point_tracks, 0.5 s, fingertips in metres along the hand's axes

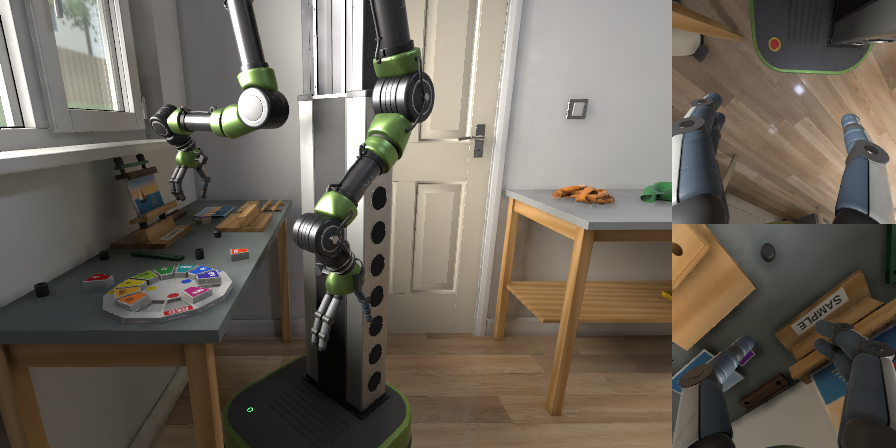R -464 -95 1191, -2 98 17, -54 14 -83, 67, tips 0 -43 146, 12 41 147, -12 42 147. L 20 222 791, 0 96 26, 74 -18 65, 126, tips 0 75 145, 12 -74 147, -12 -74 147. Base. Camera 1089, -1 -96 -26
0: (189.1, 155.8, 1.170)
1: (202.4, 192.6, 1.227)
2: (179.1, 194.6, 1.154)
3 thumb: (0.000, -0.043, 0.146)
4 index: (0.012, 0.041, 0.147)
5 middle: (-0.012, 0.042, 0.147)
10: (344.5, 274.7, 0.760)
11: (367.5, 314.9, 0.839)
12: (318.2, 339.7, 0.744)
13 thumb: (0.000, 0.075, 0.145)
14 index: (0.012, -0.074, 0.147)
15 middle: (-0.012, -0.074, 0.147)
base: (0.000, 0.000, 0.000)

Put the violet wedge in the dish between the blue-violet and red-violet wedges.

0: (197.1, 169.4, 1.291)
1: (206.6, 200.9, 1.361)
2: (193.6, 205.5, 1.278)
4 index: (0.012, 0.042, 0.147)
10: (344.2, 274.6, 0.760)
11: (367.3, 314.7, 0.839)
12: (318.0, 339.7, 0.744)
